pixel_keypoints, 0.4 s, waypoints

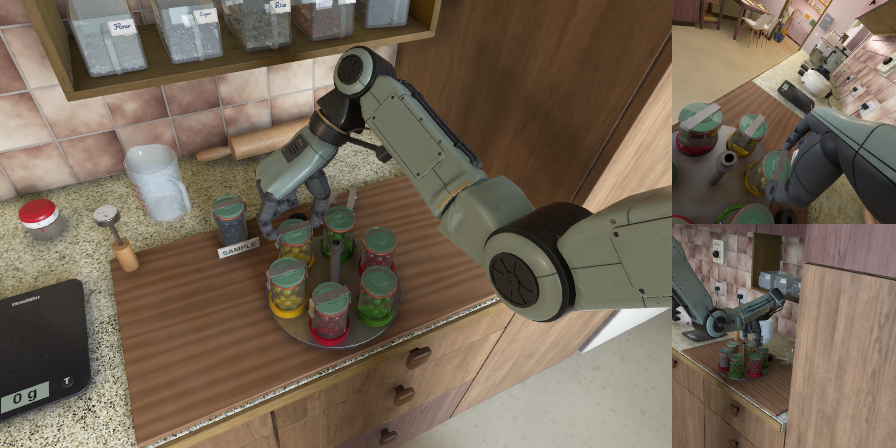R -72 2 727, -4 69 72, -91 28 -31, 37, tips 20 18 149, 20 93 150, 8 54 76, -13 52 68. Base. Camera 654, 4 -69 -73

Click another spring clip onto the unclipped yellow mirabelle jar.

R455437529468512523445522529t503542489i506459488m500500500r500500499 B500500500
